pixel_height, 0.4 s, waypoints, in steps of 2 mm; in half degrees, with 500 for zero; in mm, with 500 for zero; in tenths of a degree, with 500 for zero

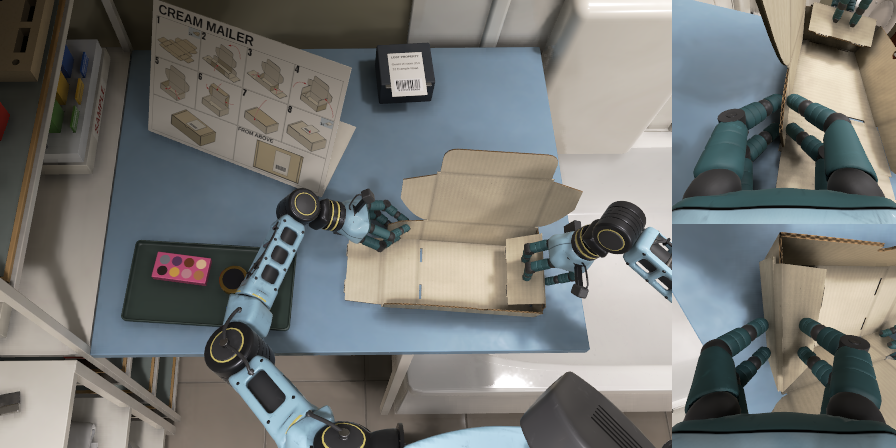R 390 1231 465, -35 94 2, -94 -35 6, 31, tips 19 -24 131, 19 23 131, -19 24 131, -19 -24 131. L 125 1258 563, 89 46 3, 11 -15 -98, 1, tips 18 10 131, 19 -8 131, -19 -10 131, -19 10 131. Base. Camera 2159, 0 91 41, 100 0 0

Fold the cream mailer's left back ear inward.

R537269463499500501499t500500500i500499500m500498500r500501500 L397231450520505498499t500483491i500525485m500525486r500477486 B500500500
